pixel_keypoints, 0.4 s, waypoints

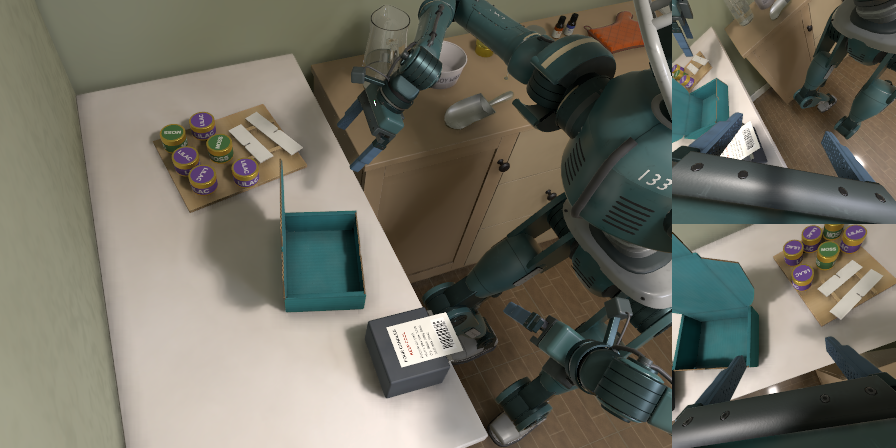R 29 -162 1117, -59 57 57, -20 -79 58, 110. L 320 169 870, -16 -15 98, 78 59 22, 110. Base. Camera 961, 4 -59 -80

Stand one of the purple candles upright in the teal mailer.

R552318502521414500507346501 L745702500 B595452432
